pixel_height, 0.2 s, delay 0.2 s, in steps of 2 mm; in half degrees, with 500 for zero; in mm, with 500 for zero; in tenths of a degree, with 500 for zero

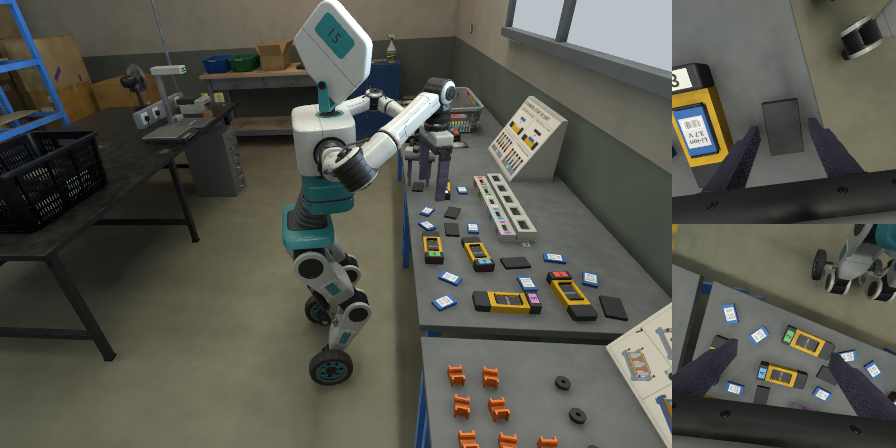R 242 477 943, 0 100 0, -12 0 99, 128. L 331 752 1515, -1 100 0, -96 -1 27, 68. Base. Camera 1595, -3 53 85, 100 6 0

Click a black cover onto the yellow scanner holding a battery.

R430185559 L417184417500500500451
